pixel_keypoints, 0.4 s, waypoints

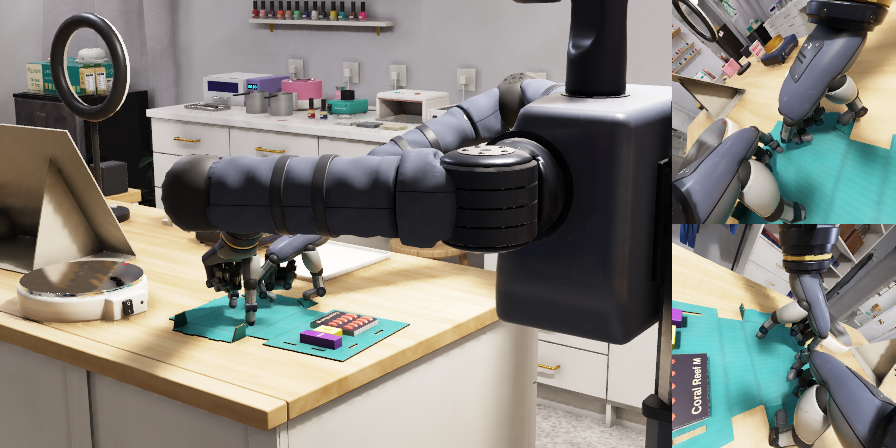R -75 128 1779, -4 97 22, -98 1 -21, 26, tips 15 18 106, 16 76 108, 6 43 75, -10 40 66, -21 39 60. L -148 132 1728, 1 97 24, 37 22 -90, 54, tips 14 1 124, 13 -91 126, 6 -45 63, -10 -43 56, -22 -42 50. Base. Camera 538, -2 -97 -23

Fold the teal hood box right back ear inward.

R454511502467618502436619501t501499500i500501500m500500500r500501500l500500500 L402535503411652505400638498t502487501i502510501m500500500r500501500l501501501 B500500501
